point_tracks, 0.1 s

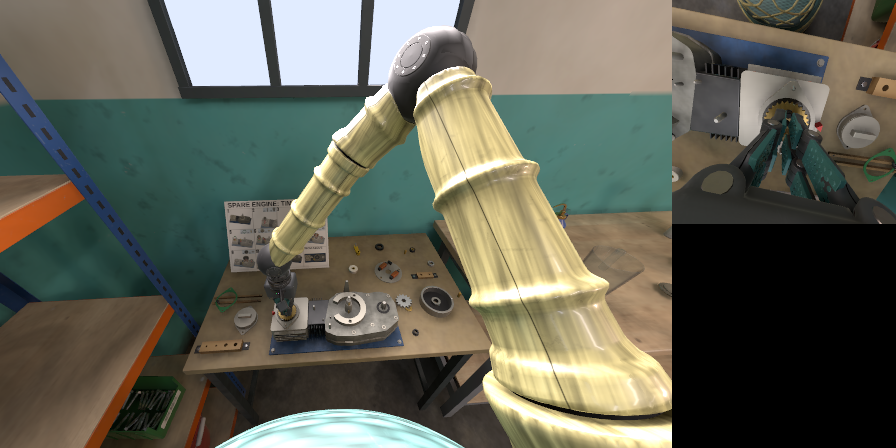R -157 262 720, -1 75 66, -100 -4 4, 7. Camera 1575, 0 -79 -61
0: (280.4, 283.4, 0.640)
1: (290.2, 304.9, 0.719)
2: (281.9, 304.5, 0.720)

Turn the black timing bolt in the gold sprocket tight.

0: (281.9, 283.8, 0.638)
1: (291.3, 306.8, 0.713)
2: (286.5, 303.8, 0.721)
